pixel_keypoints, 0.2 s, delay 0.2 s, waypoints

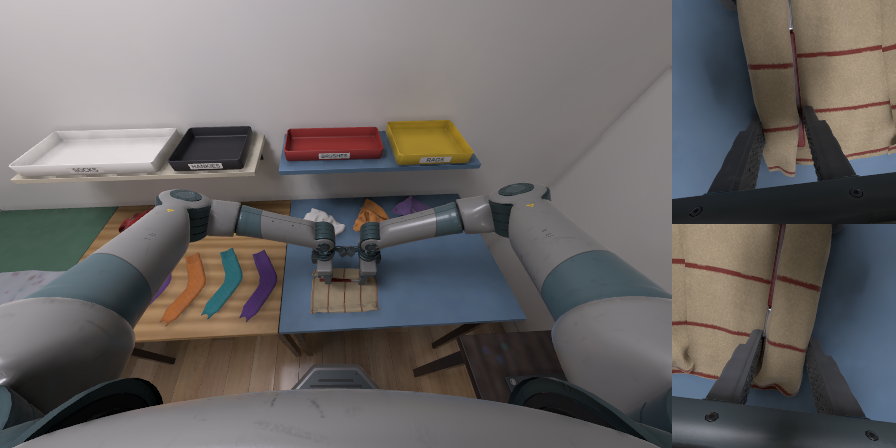R 96 196 853, -3 61 79, 0 -79 61, 47. L -29 194 851, 4 61 79, 0 79 -61, 41. Base. Head 0 52. Camera 806, 0 -62 -79

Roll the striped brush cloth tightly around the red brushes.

R528558487525587504524565490 L489558489491585506492566492 B499499500 E500500
